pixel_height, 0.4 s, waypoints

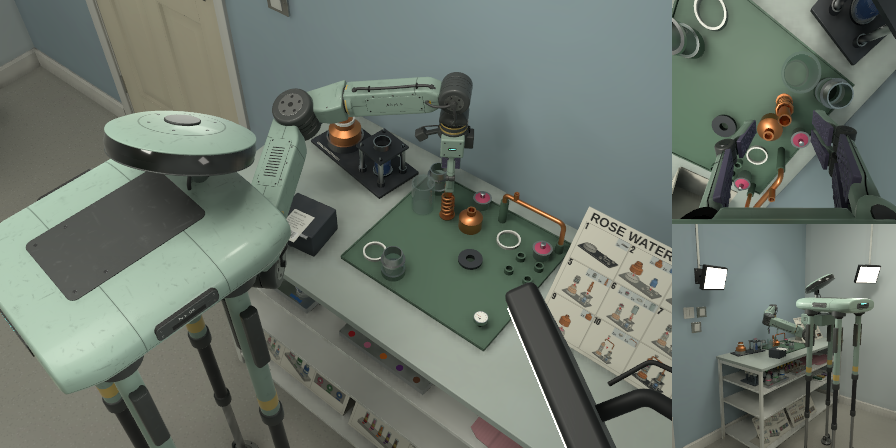R 189 1287 1289, 0 100 0, 13 0 99, 70. Base. Camera 1442, -5 75 66, 100 7 0

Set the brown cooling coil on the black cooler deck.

R448185115500500500465 B500500500
